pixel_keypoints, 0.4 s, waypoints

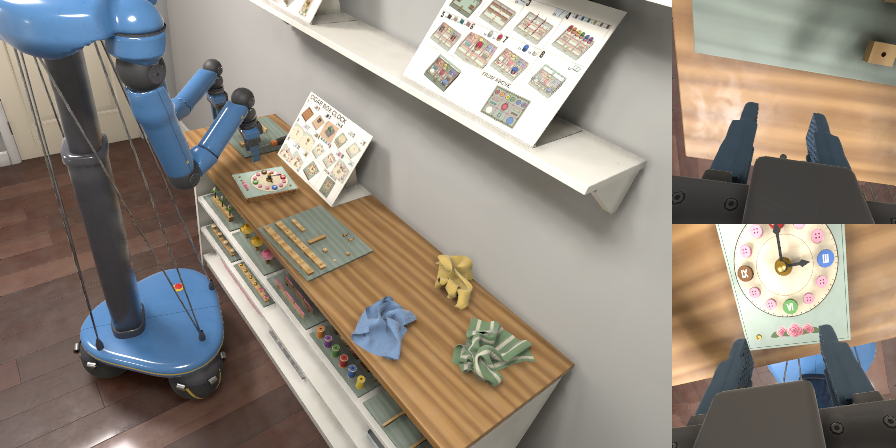R -299 -257 1733, 2 66 75, 45 66 -60, 60. L -500 -447 2051, -5 75 66, 55 58 -61, 44. Base. Camera 1862, 10 -78 -61

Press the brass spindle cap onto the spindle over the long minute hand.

done
